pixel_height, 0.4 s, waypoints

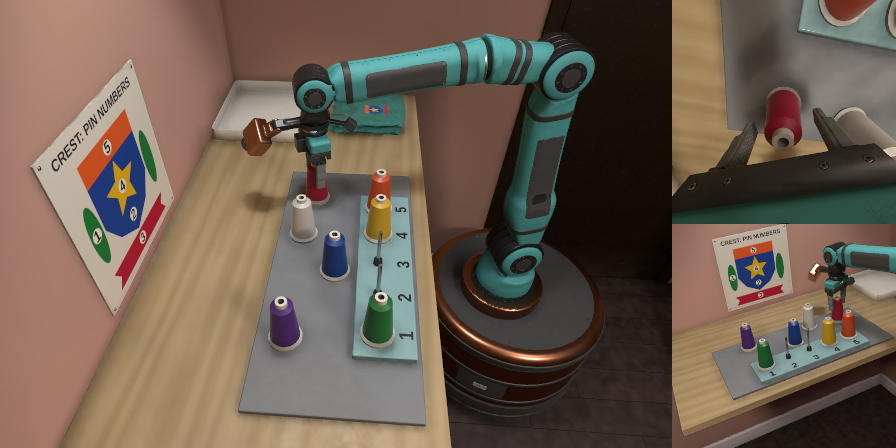R -50 696 923, 0 100 0, 31 0 -95, 78. Camera 787, 0 69 73, 100 0 0

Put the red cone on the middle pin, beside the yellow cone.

R315172091500500500462
